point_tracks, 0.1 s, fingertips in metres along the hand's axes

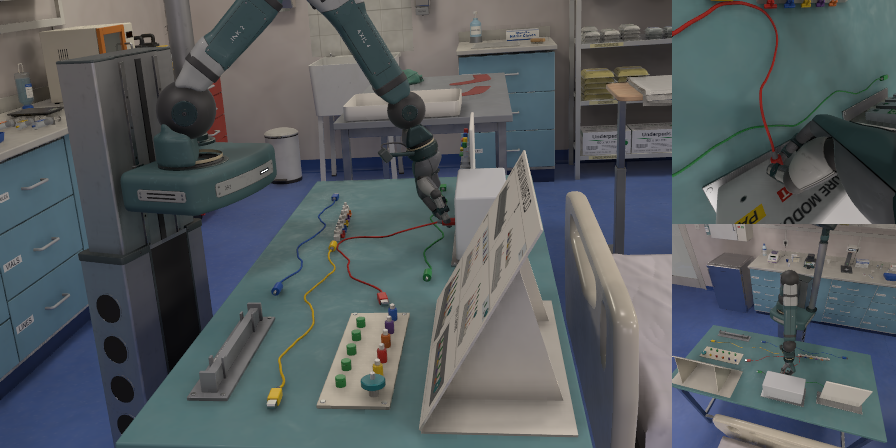R 228 -11 1659, 47 82 -33, 4 36 93, 0, tips 21 38 122, 16 60 126, 6 45 62. Base. Camera 554, -8 -95 -29
0: (417.3, 170.8, 1.699)
1: (447.3, 215.9, 1.650)
2: (446.4, 219.5, 1.668)
3 thumb: (0.021, 0.038, 0.122)
4 index: (0.016, 0.060, 0.126)
5 middle: (0.006, 0.045, 0.062)
base: (0.000, 0.000, 0.000)

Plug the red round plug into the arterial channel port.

0: (415.1, 171.3, 1.701)
1: (445.5, 216.2, 1.653)
2: (444.7, 219.7, 1.672)
3 thumb: (0.021, 0.041, 0.122)
4 index: (0.017, 0.055, 0.124)
base: (0.000, 0.000, -0.001)
